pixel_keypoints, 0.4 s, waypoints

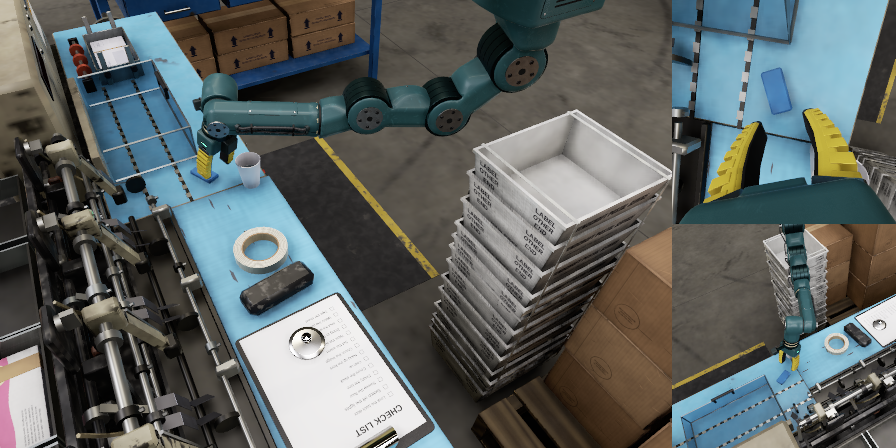R -291 -140 1197, -24 52 82, 59 -59 55, 51. Camera 827, 0 -69 -73

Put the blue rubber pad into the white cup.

R375380538364436536382416532
